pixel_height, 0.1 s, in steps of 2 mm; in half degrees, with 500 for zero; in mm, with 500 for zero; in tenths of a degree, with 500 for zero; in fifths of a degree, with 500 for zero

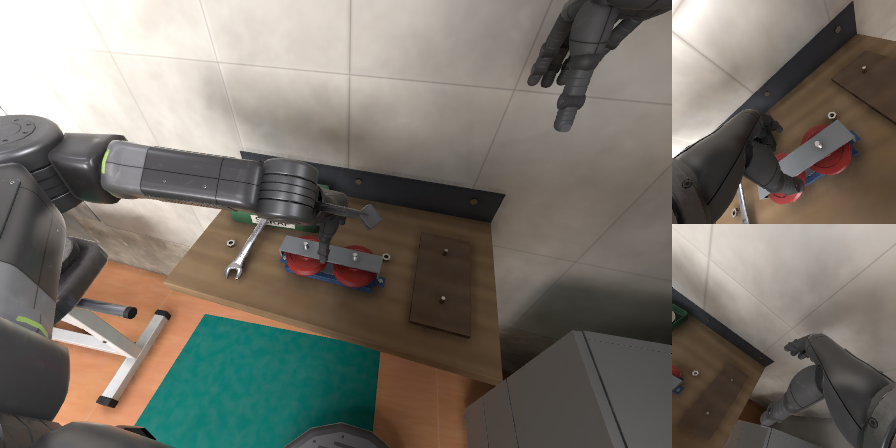R 248 152 342, 0 100 0, 24 0 97, 96, tips 15 -12 123, 21 106 124, 4 106 125, -13 107 122, -28 104 102. L -14 430 366, 0 100 0, -35 0 -94, 56, tips 15 1 125, 15 -97 125, 6 -43 75, -10 -40 66, -21 -39 59. Base. Head 14 46. Camera 1416, -1 73 68, 100 2 0

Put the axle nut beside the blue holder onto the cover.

R550095632500500500500 L340235492500522500484t500489490i500513491m500500500l500500500 B500500500
